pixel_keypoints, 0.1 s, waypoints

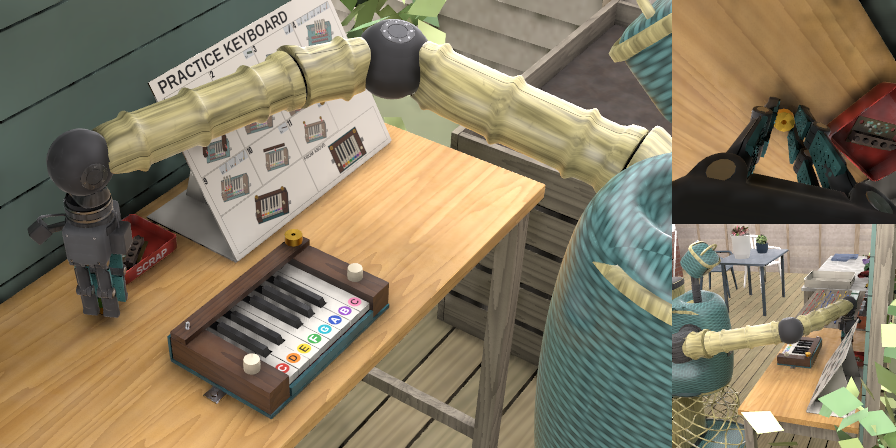R -330 104 1534, 0 80 60, 16 -60 79, 23. Camera 1049, 0 -79 -61

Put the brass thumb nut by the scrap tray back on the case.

R268495482278603489280590477
